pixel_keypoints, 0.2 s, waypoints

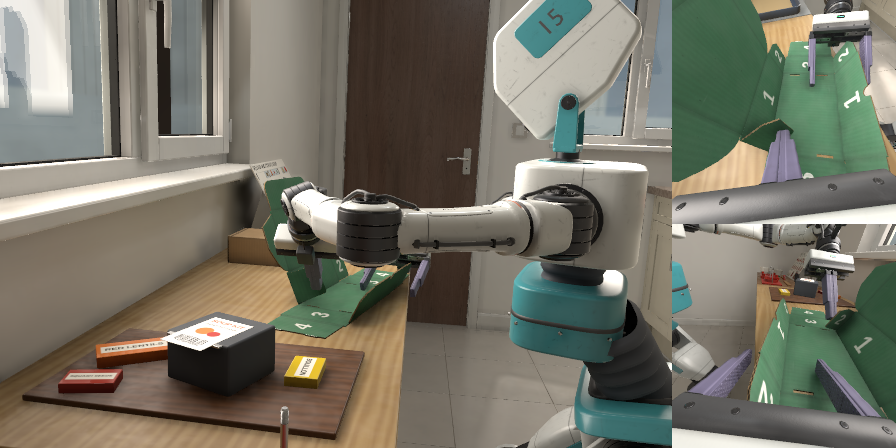R 124 150 1365, -36 51 -78, -93 -8 37, 112. L -42 127 1250, 8 66 75, 98 7 -16, 0. Base. Camera 1163, 3 -99 -16

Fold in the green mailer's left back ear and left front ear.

R564558501580606502527599502 L472526500482578500473577500 B499500500
